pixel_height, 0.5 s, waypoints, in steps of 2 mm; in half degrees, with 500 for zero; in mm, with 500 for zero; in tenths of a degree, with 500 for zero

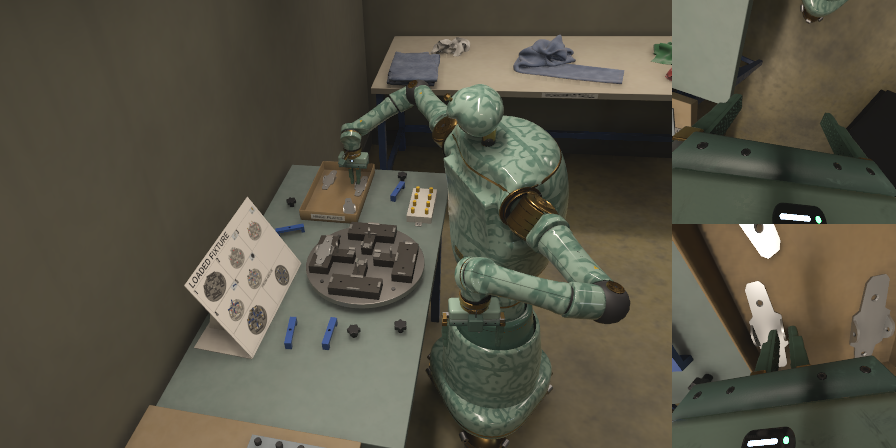R -38 1275 1944, 1 100 0, -96 1 27, 14. L 223 1081 925, 0 100 0, 100 0 -7, 110. Base. Camera 2126, -6 61 79, 100 9 0

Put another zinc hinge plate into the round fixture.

R355181421500500500486 L471339523 B500500500
